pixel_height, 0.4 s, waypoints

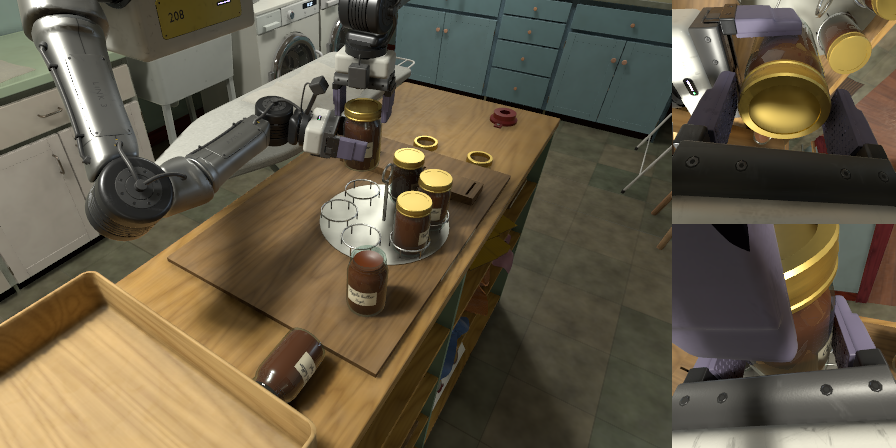R 50 425 789, 98 16 -15, -15 0 -99, 71. L 50 361 788, 0 100 0, 95 0 -32, 76. Base. Camera 658, 0 62 78, 100 0 0

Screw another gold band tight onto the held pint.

R361139234500500500487 L362107299500457500500
